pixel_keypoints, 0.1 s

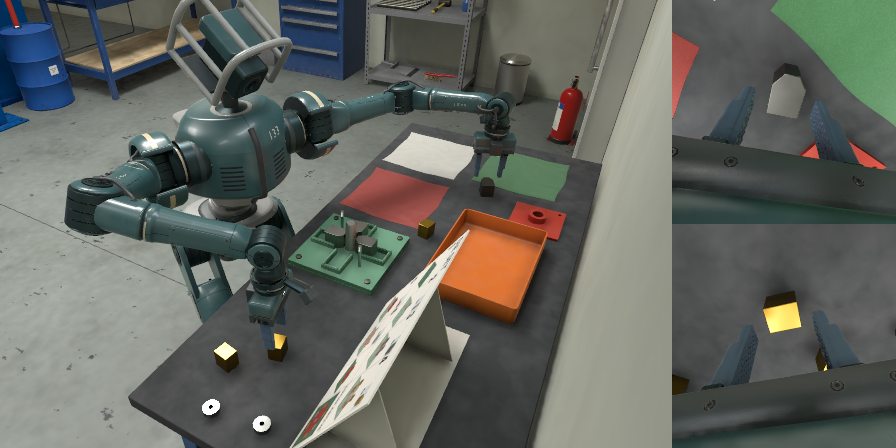R -119 210 990, 0 82 58, -26 56 -79, 56. L 450 -153 1489, 0 81 59, 100 5 -7, 56. Base. Camera 819, -1 -81 -58

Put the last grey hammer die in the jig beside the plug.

R434590500 L657368500663424500637423500 B500500500
